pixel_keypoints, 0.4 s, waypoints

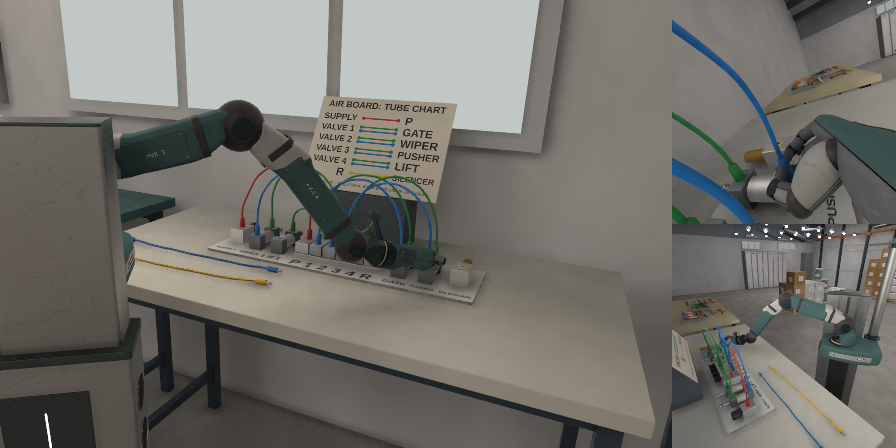R 231 93 1254, 47 22 85, 86 12 -50, 1, tips 19 35 105, 19 57 107, 7 45 62. Base. Camera 502, 4 -96 -29

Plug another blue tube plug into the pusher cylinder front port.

R576544501589556499594558502t501516491i504484490m500499501 B500500500
